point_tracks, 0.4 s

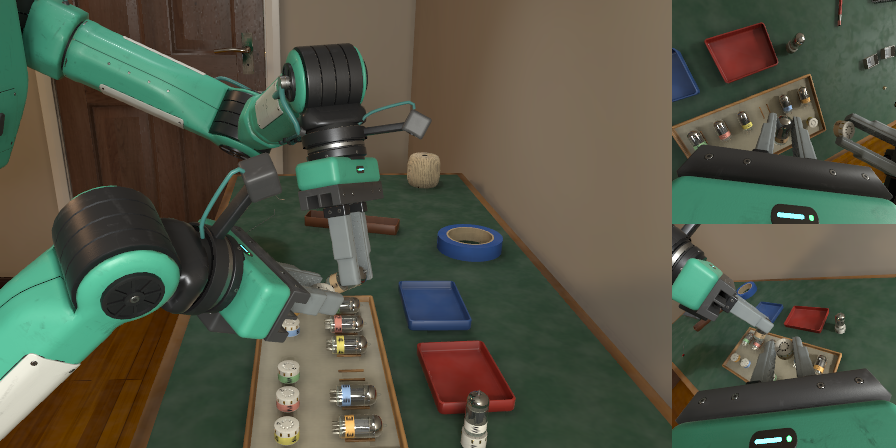R -17 64 564, 63 21 75, 60 47 -64, 24. L 21 51 648, 16 99 2, -45 9 -89, 21. Camera 425, 1 -93 -36
0: (216.9, 272.2, 0.474)
1: (303.3, 278.9, 0.578)
2: (330.8, 304.6, 0.550)
10: (337.0, 160.0, 0.645)
11: (346.6, 273.7, 0.629)
12: (362.5, 267.5, 0.666)

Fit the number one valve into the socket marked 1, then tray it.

0: (216.8, 272.1, 0.474)
1: (310.5, 285.6, 0.570)
2: (322.9, 297.3, 0.557)
10: (316.4, 134.4, 0.637)
11: (340.5, 243.6, 0.610)
12: (352.9, 242.2, 0.625)
